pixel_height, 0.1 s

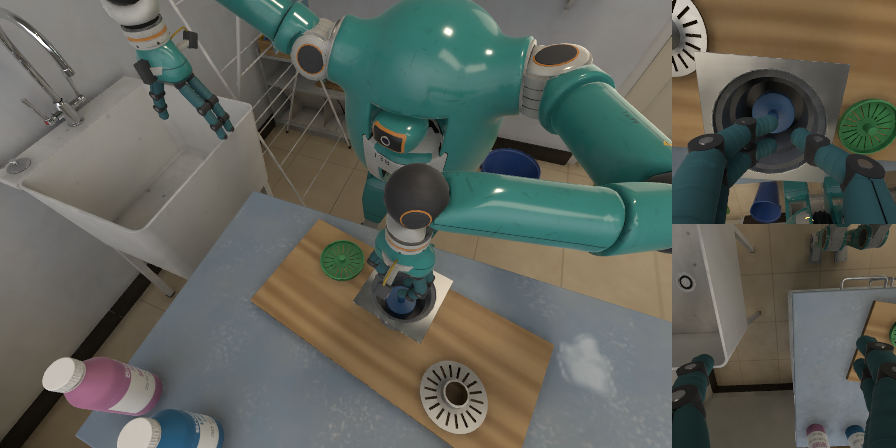R -300 379 514, 0 100 0, 92 0 -40, 126, tips 0 -75 146, 12 74 147, -12 74 147. L 71 522 233, 0 100 0, -84 0 55, 12, tips 0 15 145, 12 -13 146, -12 -14 146. Base. Camera 630, -5 82 57, 100 7 0

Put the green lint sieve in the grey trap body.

R191119251 L378262127500500500498t500499500i500500500m500501500 B500500500
